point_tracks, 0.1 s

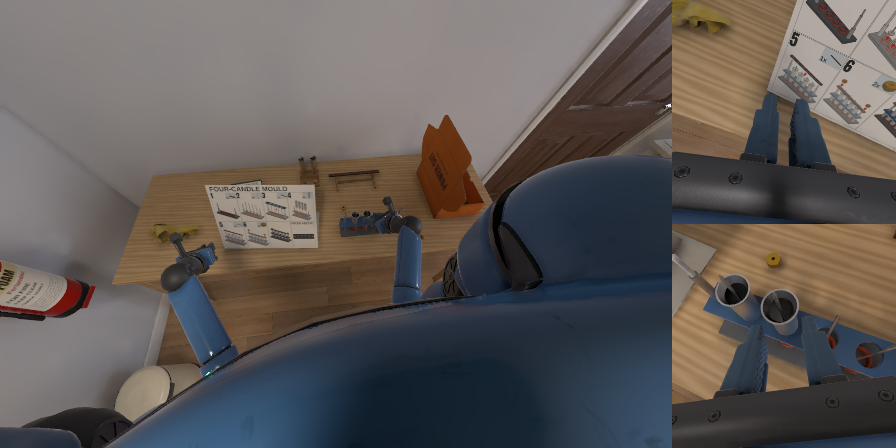R 152 -22 944, -42 -14 89, 80 -53 29, 34. L -449 85 786, -21 -24 95, 96 -26 15, 16. Base. Camera 1739, 0 -49 -87
0: (389.4, 221.6, 0.837)
1: (366.3, 221.1, 0.937)
2: (375.9, 214.5, 0.952)
10: (193.6, 260.7, 0.672)
11: (212.2, 245.7, 0.788)
12: (201.6, 248.5, 0.783)
base: (0.000, 0.000, 0.000)

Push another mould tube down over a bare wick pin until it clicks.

0: (393.2, 218.9, 0.807)
1: (366.0, 220.7, 0.902)
2: (381.8, 210.0, 0.928)
